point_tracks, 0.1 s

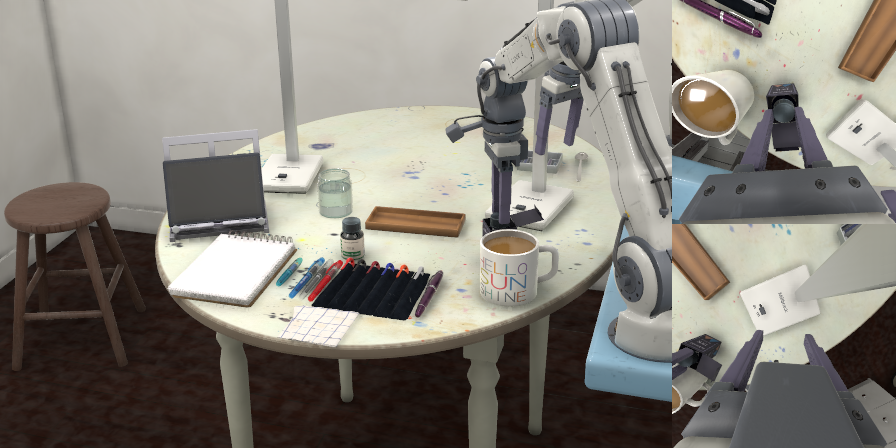R 405 -150 1923, -4 83 56, 84 -28 46, 60. L 285 -22 1795, 5 90 43, -14 -42 90, 31. Camera 873, -5 -90 -43
0: (564.4, 83.7, 1.855)
1: (537.6, 147.4, 1.904)
2: (570.0, 137.0, 1.941)
10: (501.0, 145.7, 1.743)
11: (495.8, 204.5, 1.818)
12: (504.2, 216.7, 1.772)

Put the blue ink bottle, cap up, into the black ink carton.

10: (500.9, 150.1, 1.746)
11: (498.2, 212.3, 1.807)
12: (501.5, 217.0, 1.789)
